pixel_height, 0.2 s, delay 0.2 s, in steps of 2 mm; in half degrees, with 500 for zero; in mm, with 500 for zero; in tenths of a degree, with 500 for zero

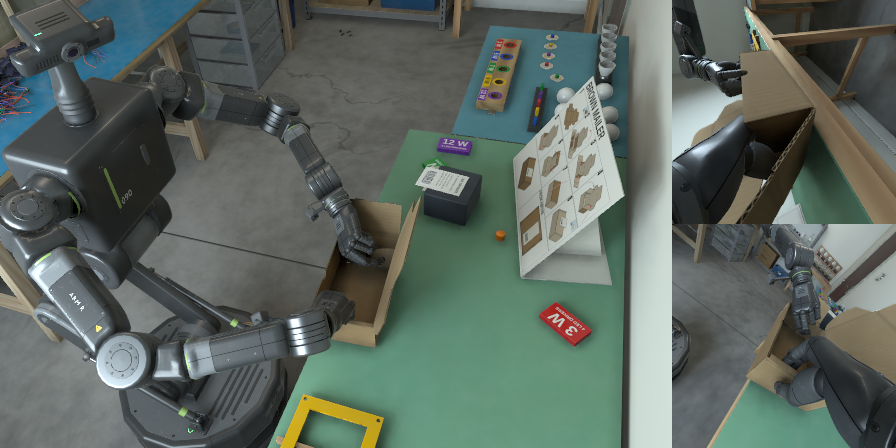R -96 980 685, 4 99 15, 28 -16 95, 4, tips 14 36 124, 23 56 125, 6 56 124, -10 43 55, -22 42 51. L 11 992 874, 79 56 -24, 28 1 96, 0, tips 15 -40 124, 23 -53 125, 6 -52 125, -10 -43 56, -22 -42 51. Base. Camera 1825, -6 70 71, 100 9 0

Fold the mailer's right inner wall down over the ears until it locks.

R330329415492499502496t502518493i498491497m500492496r499500500l500500500 L377260411501500501501t508473487i498510496m499510494r500500500l501501501 B500500500
